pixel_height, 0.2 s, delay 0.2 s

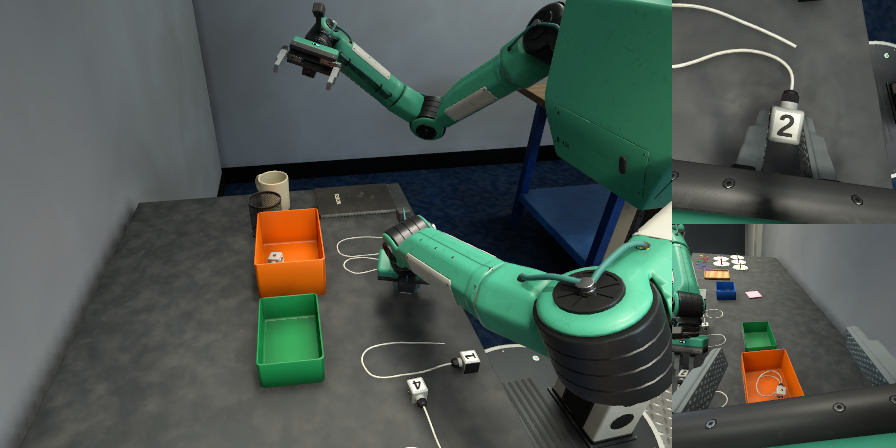R -76 262 1008, -19 20 -96, -95 -30 12, 110. L 136 620 715, 10 88 47, 98 -1 -18, 26. Camera 636, -1 54 84, 100 2 0

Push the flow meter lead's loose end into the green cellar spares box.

R303074375500500500500 L406278037500499501474
